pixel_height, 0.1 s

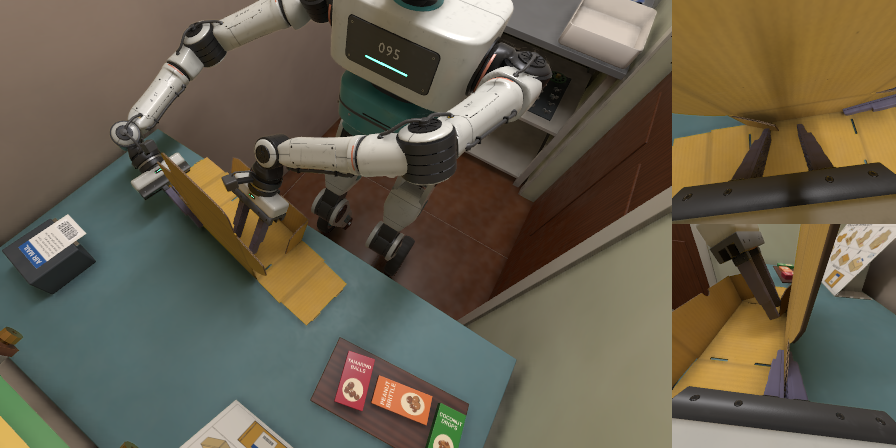R -299 772 420, 62 52 -58, -68 0 -73, 2. L -177 751 355, -33 87 -36, -72 1 69, 48. Base. Camera 794, 5 88 48, 100 -6 0

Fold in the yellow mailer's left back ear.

R200221022500500501498 L241241043499499502500 B500500500
